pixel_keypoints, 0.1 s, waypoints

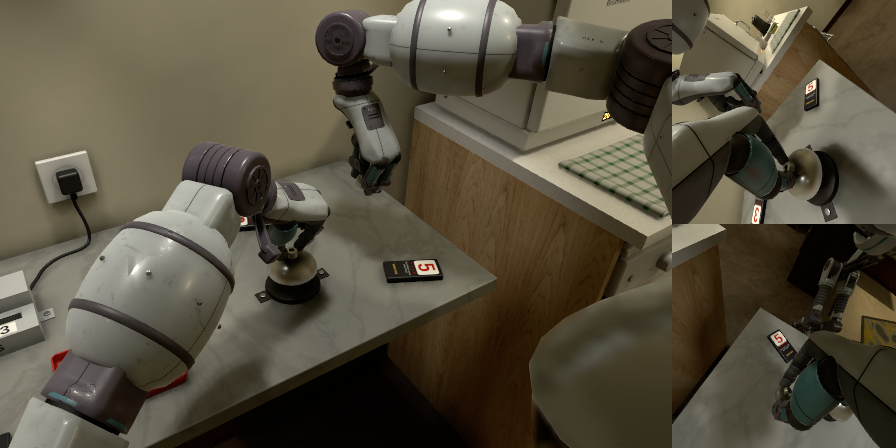R 50 -80 992, -18 58 79, 46 76 -46, 10, tips 21 36 153, 23 77 155, 9 55 79. L -76 37 896, -21 56 80, -77 41 -49, 3, tips 23 -44 153, 24 -78 155, 9 -55 79. Camera 640, 2 -81 -58

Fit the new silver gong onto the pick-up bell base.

R543361500524427498530438502t501507499i501493498m500500500 L464471503448539504457532501t502490497i502510497m500500500
